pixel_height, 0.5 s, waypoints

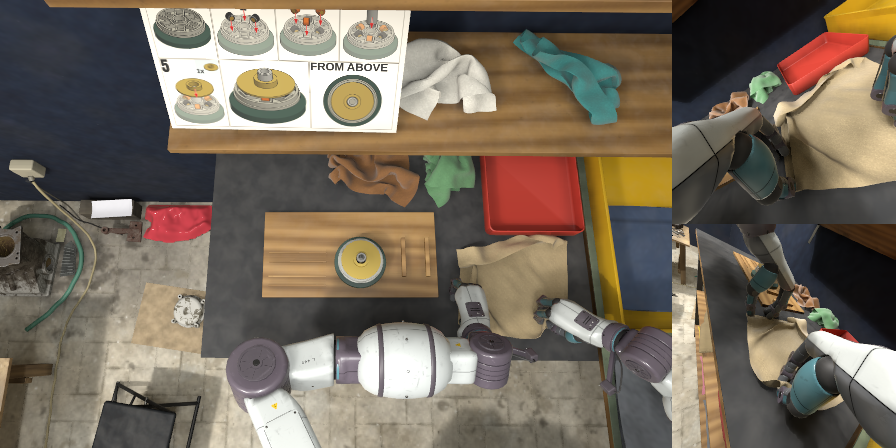R 523 1192 67, -2 100 2, -69 -3 73, 0, tips 23 53 149, 30 71 152, 6 73 152. L 315 1188 100, 1 100 0, 7 0 -100, 38, tips 21 -29 153, 30 -86 154, 5 -87 155. Base. Camera 1209, 0 97 26, 100 0 0

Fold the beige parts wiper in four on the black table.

R546320018500501500500t501511496i499492498m500496499 L461308021500500500501t500500501i499500500m500500500 B500500500
